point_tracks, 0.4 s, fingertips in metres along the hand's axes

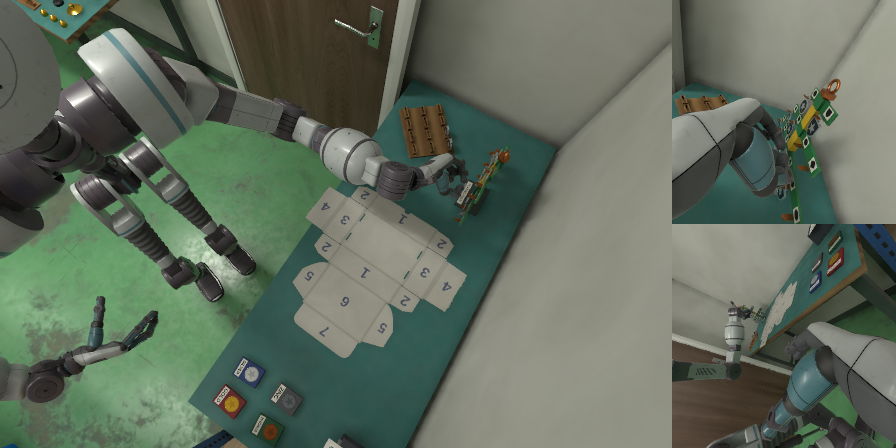R -590 241 1084, 25 -90 35, 93 32 16, 119, tips 21 -14 152, 30 130 154, 6 130 155. L 373 -112 1132, 76 47 44, -35 87 -34, 1, tips 24 -43 133, 27 -72 136, 9 -56 78. Base. Camera 1183, 0 -34 -94
0: (105.8, 352.1, 1.042)
1: (100.0, 301.5, 1.073)
2: (150.4, 315.6, 1.095)
3 thumb: (0.021, -0.014, 0.152)
4 index: (0.030, 0.130, 0.154)
5 middle: (0.006, 0.130, 0.155)
10: (435.8, 162.7, 1.078)
11: (461.3, 187.9, 1.128)
12: (462.9, 181.9, 1.135)
13 thumb: (0.024, -0.043, 0.133)
14 index: (0.027, -0.072, 0.136)
15 middle: (0.009, -0.056, 0.078)
base: (0.000, 0.000, 0.000)

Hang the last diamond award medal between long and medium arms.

0: (105.7, 352.0, 1.041)
1: (100.0, 301.4, 1.073)
2: (150.3, 315.5, 1.095)
10: (436.9, 167.8, 1.073)
11: (462.0, 194.2, 1.121)
12: (463.9, 188.5, 1.127)
13 thumb: (0.025, -0.048, 0.130)
14 index: (0.028, -0.066, 0.133)
15 middle: (0.009, -0.056, 0.079)
